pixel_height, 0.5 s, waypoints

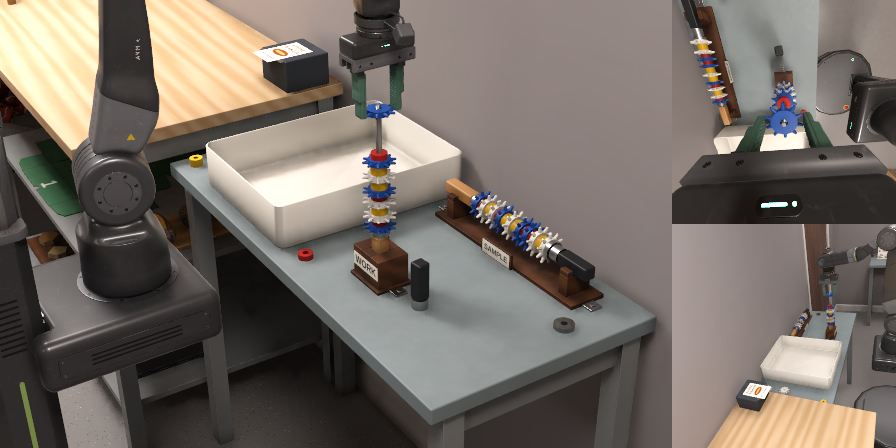R 44 658 1562, 0 100 0, -86 0 -50, 54. Base. Camera 979, -2 49 87, 100 4 0

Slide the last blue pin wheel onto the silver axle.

R378110312500500500490 B500500500
